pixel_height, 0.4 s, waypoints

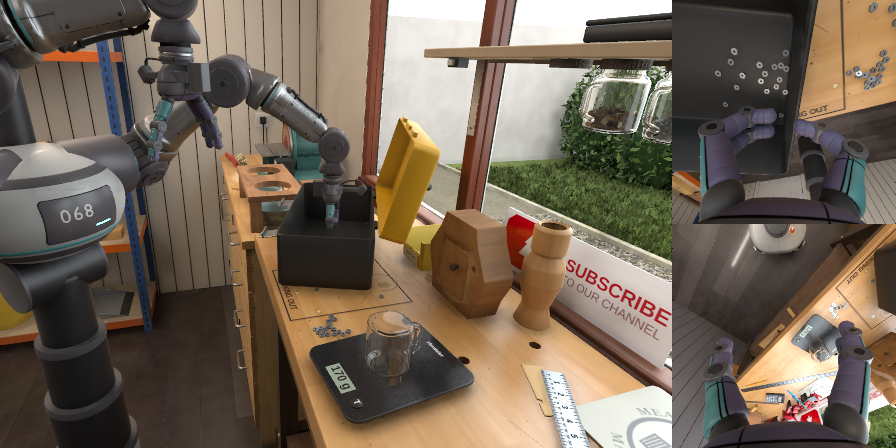R -183 104 510, 0 100 0, 46 0 89, 83, tips 0 -50 96, 8 49 97, -8 49 97. L -1 321 795, 0 100 0, -8 0 -100, 13, tips 0 13 83, 8 -11 84, -8 -12 85. Camera 462, 1 37 93, 100 -3 0

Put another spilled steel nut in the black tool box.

R185146357 L330247134500560500501t500500501i500499501m500500500
